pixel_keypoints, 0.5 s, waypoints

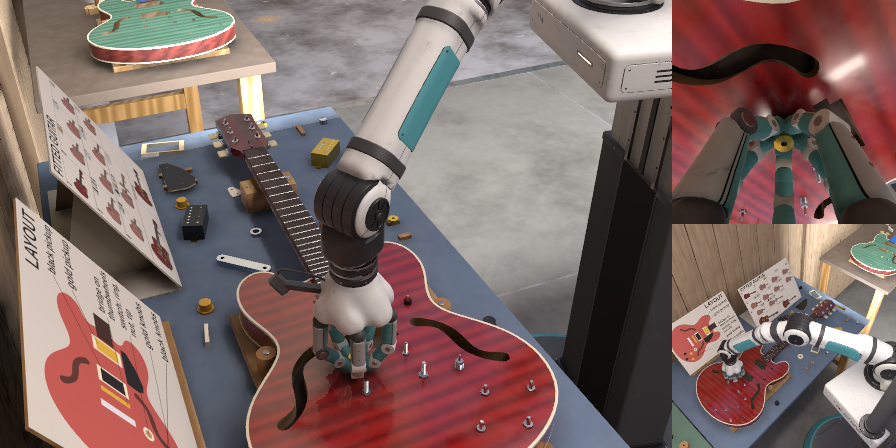R 25 183 1019, 3 83 56, 92 -24 30, 6, tips 0 -12 144, 11 -4 144, 7 8 145, -6 8 144, -11 -4 144. Base. Camera 802, -3 -83 -56

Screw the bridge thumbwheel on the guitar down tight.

R518598500509695511528709489t500499500i500501500m499499499r501499499l500501500
